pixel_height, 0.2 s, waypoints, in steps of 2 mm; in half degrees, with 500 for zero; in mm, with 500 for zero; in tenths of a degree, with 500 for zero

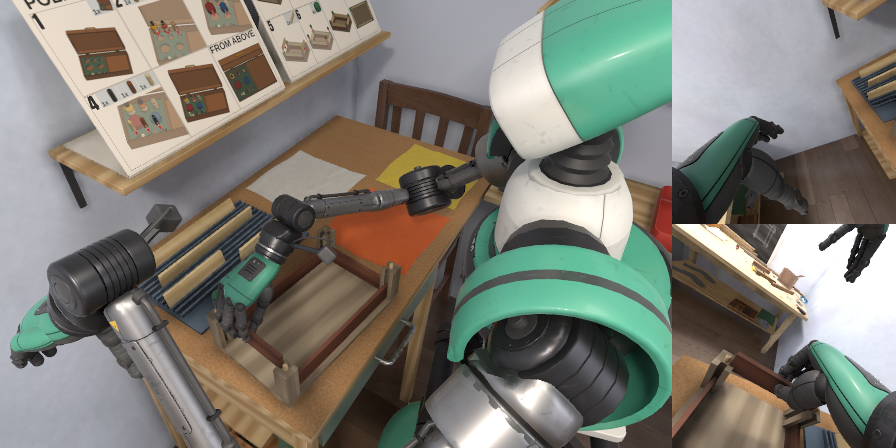R -154 668 494, -12 97 -19, -65 -22 -73, 3, tips 14 39 124, 20 57 127, 4 58 125, -13 62 121, -27 64 109. L -288 474 316, 0 100 0, 94 0 -33, 96, tips 15 12 123, 21 -106 124, 4 -106 125, -13 -107 122, -28 -104 102. Base. Camera 1585, 0 65 76, 100 0 0

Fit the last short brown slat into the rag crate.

R248333454500500500497t501518493i500489496m500495497r500500500l500501500 L093354555 B500500500
